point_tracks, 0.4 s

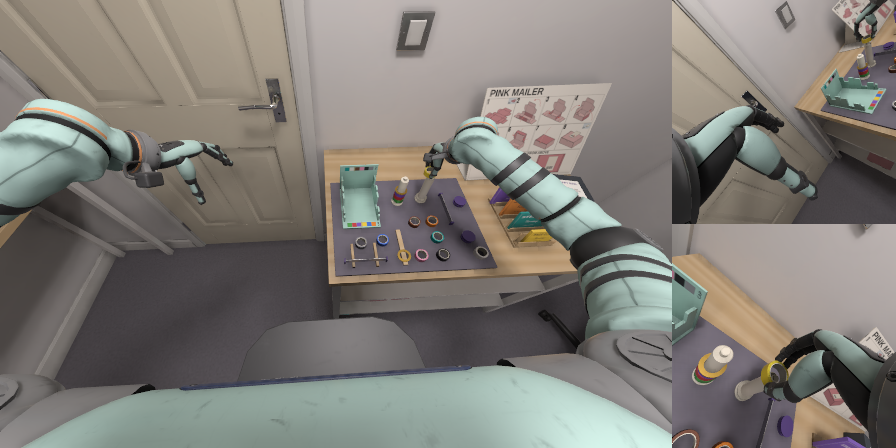R 282 -160 663, -1 53 85, 12 -84 52, 30, tips 13 18 105, 20 60 105, 6 61 105. L -245 -89 452, 19 49 85, -30 85 -43, 81, tips 13 10 103, 18 -89 104, 3 -90 105. Base. Camera 1433, 0 -54 -84
0: (448.0, 133.7, 0.561)
1: (431.2, 175.0, 0.650)
2: (429.4, 162.8, 0.676)
3: (0.013, 0.018, 0.105)
4: (0.020, 0.060, 0.105)
5: (0.006, 0.061, 0.105)
10: (164.0, 128.1, 0.349)
11: (199.7, 198.9, 0.430)
12: (226.4, 160.5, 0.473)
13: (0.013, 0.010, 0.103)
14: (0.018, -0.089, 0.104)
15: (0.003, -0.090, 0.105)
base: (0.000, 0.000, 0.000)

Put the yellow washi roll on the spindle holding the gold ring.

0: (431.5, 138.0, 0.561)
1: (416.8, 177.1, 0.653)
2: (415.8, 168.4, 0.672)
3: (0.014, 0.028, 0.103)
4: (0.020, 0.056, 0.105)
5: (0.006, 0.056, 0.104)
10: (164.0, 128.1, 0.350)
11: (199.7, 198.8, 0.431)
12: (226.4, 160.5, 0.473)
